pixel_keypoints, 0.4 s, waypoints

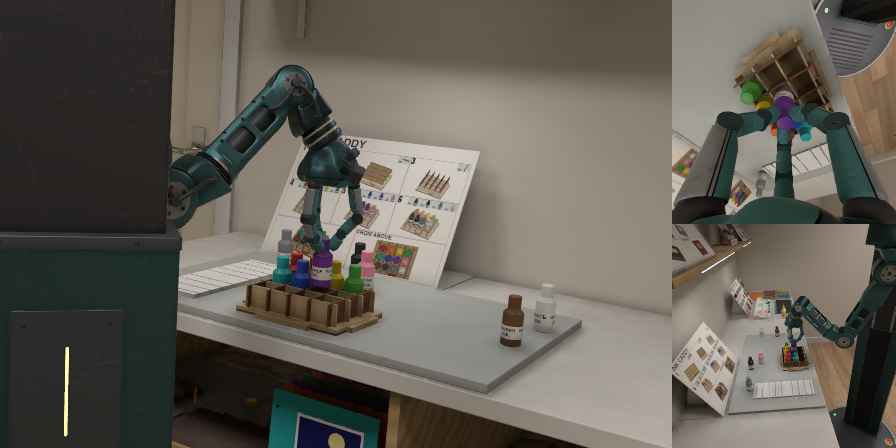R -18 27 1377, -7 98 19, -100 -8 5, 12, tips 0 -14 151, 13 8 151, -13 7 151. Base. Camera 405, 7 -98 -17

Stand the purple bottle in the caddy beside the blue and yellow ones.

R492452507502566506470561507t500529480i464479467m535479467 B500500500
